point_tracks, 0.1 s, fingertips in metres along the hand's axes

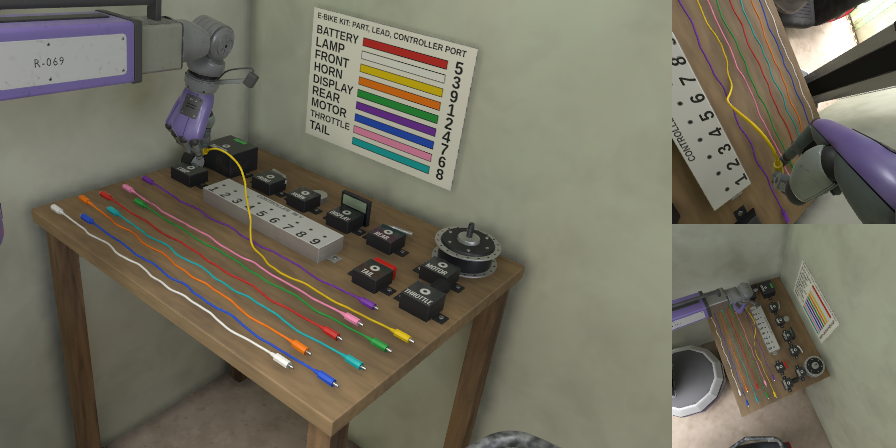R -268 -148 1292, -7 45 89, -39 81 -44, 0, tips 14 39 122, 17 60 122, 7 32 70, -8 28 64, -17 30 56. Base. Camera 663, 9 -87 -48
0: (192.7, 112.6, 1.185)
1: (202.8, 144.9, 1.296)
2: (198.0, 152.5, 1.287)
3 thumb: (0.014, 0.039, 0.122)
4 index: (0.017, 0.060, 0.122)
5 middle: (0.007, 0.032, 0.070)
6 ring: (-0.008, 0.028, 0.064)
7 little: (-0.017, 0.030, 0.056)
base: (0.000, 0.000, 0.000)

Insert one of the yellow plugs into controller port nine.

0: (203.1, 108.5, 1.160)
1: (224.2, 142.8, 1.269)
2: (221.0, 151.4, 1.260)
3 thumb: (0.017, 0.057, 0.113)
4 index: (0.019, 0.043, 0.116)
6 ring: (-0.008, 0.029, 0.063)
7 little: (-0.016, 0.030, 0.057)
